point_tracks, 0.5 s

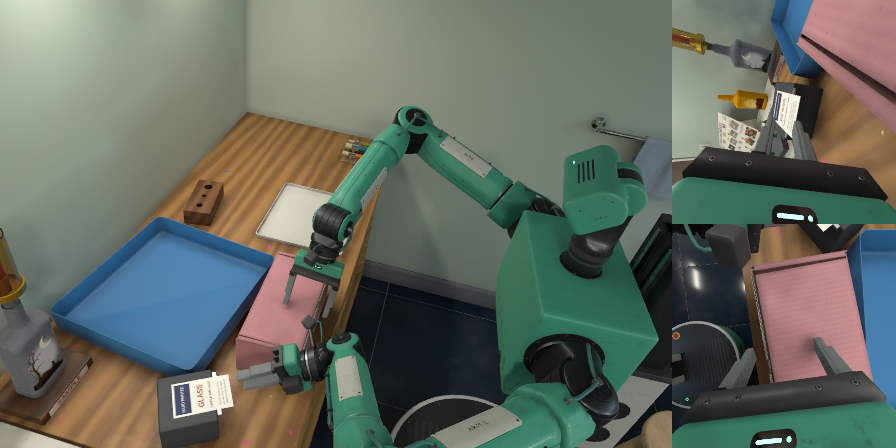R -69 189 1169, -30 92 25, -95 -32 5, 86. L -180 314 1006, -97 25 7, 23 70 68, 26. Base. Camera 995, 11 -78 -62
0: (320.4, 257.5, 1.139)
1: (327.0, 311.4, 1.166)
2: (284.2, 296.6, 1.172)
10: (302.8, 365.4, 0.997)
11: (249.4, 384.5, 1.021)
12: (241.4, 373.4, 0.990)
base: (0.000, 0.000, 0.000)

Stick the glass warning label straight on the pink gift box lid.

0: (320.1, 258.1, 1.141)
1: (327.1, 311.8, 1.168)
2: (284.4, 297.4, 1.174)
10: (285.9, 377.0, 1.004)
11: (233.4, 394.6, 1.030)
12: (224.8, 384.0, 0.999)
